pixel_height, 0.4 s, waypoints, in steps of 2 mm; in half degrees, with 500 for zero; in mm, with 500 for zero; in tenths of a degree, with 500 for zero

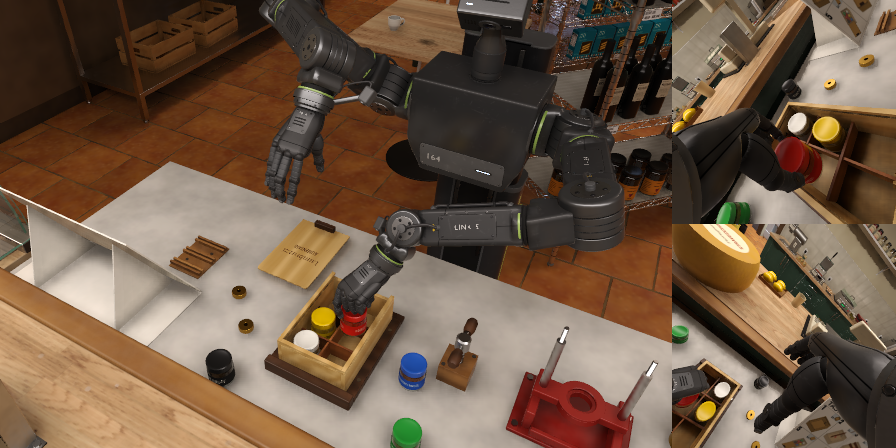R -48 525 738, 0 100 0, -50 0 -86, 81, tips 13 -10 103, 18 89 104, 3 90 105, -11 90 102, -24 88 86. L 38 804 713, -2 100 1, 88 1 48, 31, tips 12 -9 105, 12 -67 106, 5 -38 53, -9 -35 47, -18 -35 43. Base. Camera 1712, 0 64 77, 100 -1 0

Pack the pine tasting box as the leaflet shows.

R303181594500500500500 L352326428500500501485t501487499i501513499m500501501r500500500l500501501 B500500500
